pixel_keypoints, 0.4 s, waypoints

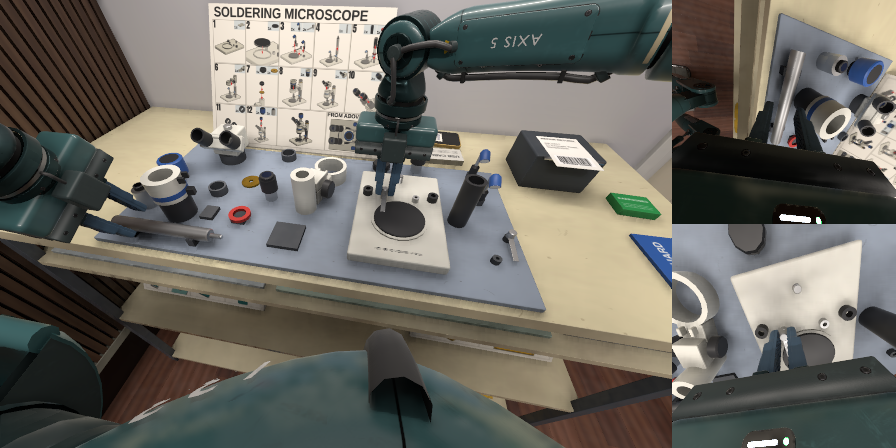R 87 -65 451, 0 69 72, 98 14 -13, 11. L -301 -9 372, 7 33 94, 17 -93 32, 30. Base. Head 10 46. Camera 1184, 0 -70 -72

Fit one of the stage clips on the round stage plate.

R560344501536441504561445499 L195427501 B500500500 E499500
